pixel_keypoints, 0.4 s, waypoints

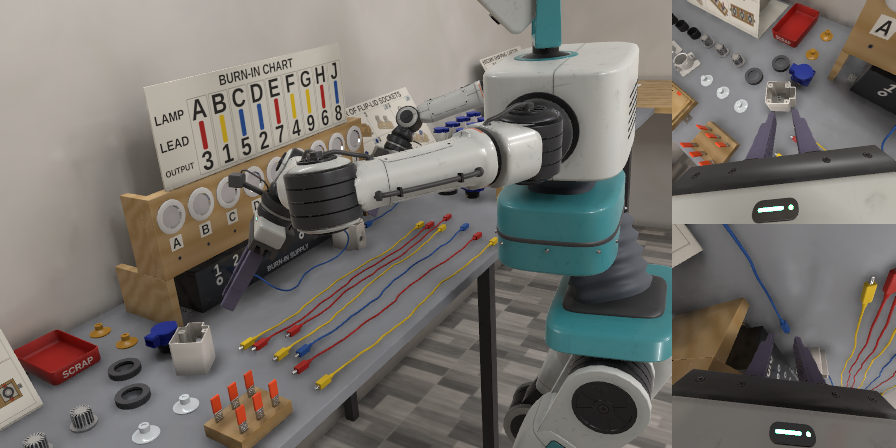R 86 -40 1696, -41 91 6, 47 27 -84, 36. L -186 129 1125, -48 84 24, -11 -33 94, 30. Base. Camera 1393, -11 -93 -35

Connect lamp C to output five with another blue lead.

R550430506526487506537495506 L425523500 B500500500
